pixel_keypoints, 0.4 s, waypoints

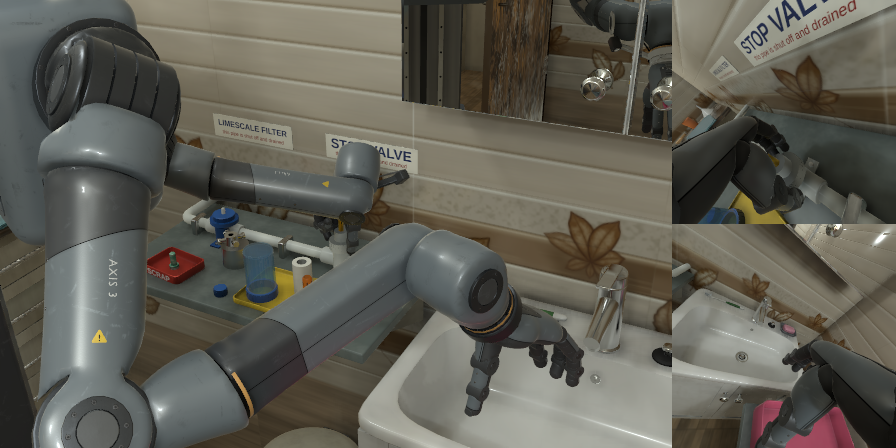R 201 181 913, 4 87 49, 82 -31 48, 96, tips 17 -13 122, 29 106 123, 6 107 125, -18 107 121. L 10 29 1517, 5 87 49, 47 41 -78, 54, tips 17 -12 124, 27 -82 125, 6 -82 125, -13 -40 67. Base. Camera 819, -5 -88 -48

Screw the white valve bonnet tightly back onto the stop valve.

R680604500 L502436500513533501496510499t500496500i499505500m500504500r500500500 B500500500
